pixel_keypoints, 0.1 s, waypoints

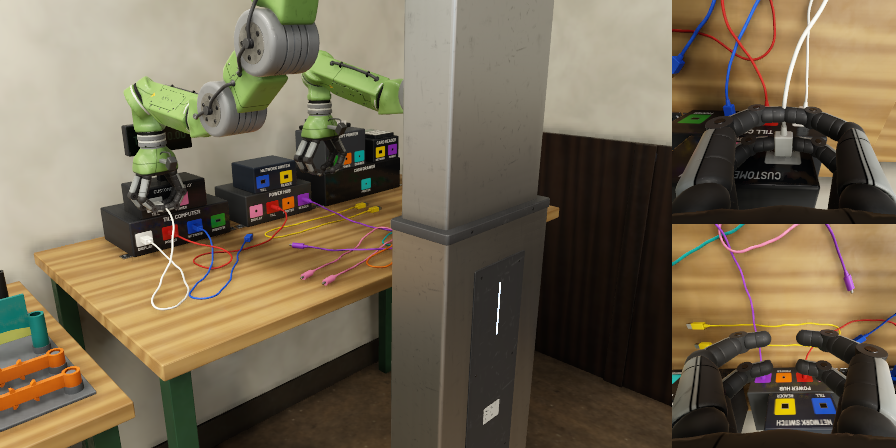R -35 -124 1458, 3 95 31, -75 22 -62, 24, tips 18 -20 130, 18 20 130, -18 20 130, -18 -20 130. L -396 -29 1322, 3 95 32, -75 23 -62, 0, tips 18 4 129, 18 -4 130, -18 -16 130, -18 15 130. Base. Camera 477, -2 -95 -31

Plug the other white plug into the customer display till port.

R483354502493422503476428500t500500500i500501500m500500500r500499500 L319402501320480499331477503t500476476i500536460m500538464r500462464 B501500500
